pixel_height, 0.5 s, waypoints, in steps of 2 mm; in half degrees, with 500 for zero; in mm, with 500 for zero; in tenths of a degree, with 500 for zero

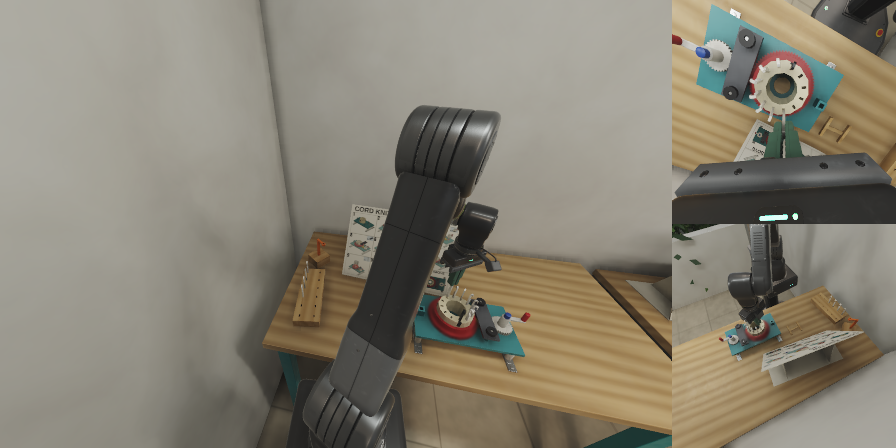R 360 547 480, 0 100 -1, -95 0 -32, 4. Base. Camera 1562, 0 57 82, 100 0 0

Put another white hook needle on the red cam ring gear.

R450285495500500500497 B500500500
